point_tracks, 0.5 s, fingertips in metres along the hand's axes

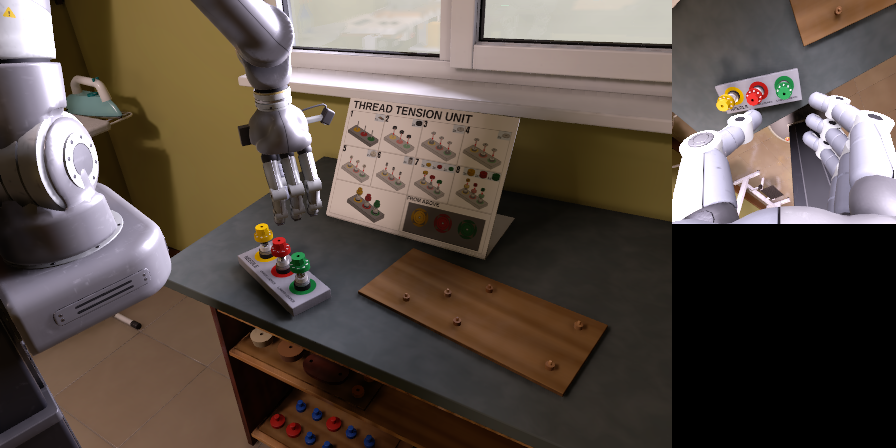R -85 -44 913, 9 85 51, 35 45 -82, 59, tips 0 -42 176, 30 40 178, 0 40 178, -30 40 178. Camera 1406, -9 -85 -51
0: (278.2, 136.1, 0.851)
1: (282.2, 189.8, 0.945)
2: (294.4, 207.8, 0.880)
3 thumb: (0.000, -0.042, 0.176)
4 index: (0.030, 0.040, 0.178)
5 middle: (0.000, 0.040, 0.178)
6 ring: (-0.030, 0.040, 0.178)

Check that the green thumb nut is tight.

done
